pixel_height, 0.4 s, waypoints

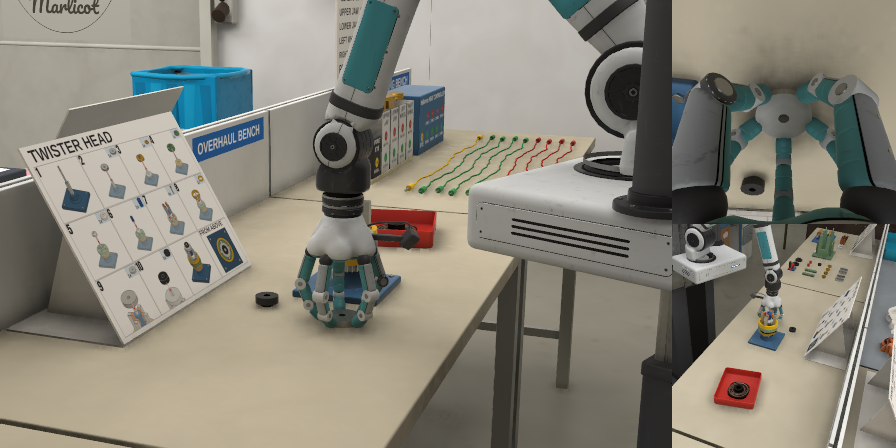R 12 476 1389, 0 100 0, -92 0 -40, 48, tips 0 -33 146, 32 -11 146, 18 25 146, -19 26 146, -30 -10 146. Camera 490, 0 24 97, 100 -1 0

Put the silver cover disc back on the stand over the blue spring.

R341295039500497500485t500509496i485506494m490488494r510487494l515505494
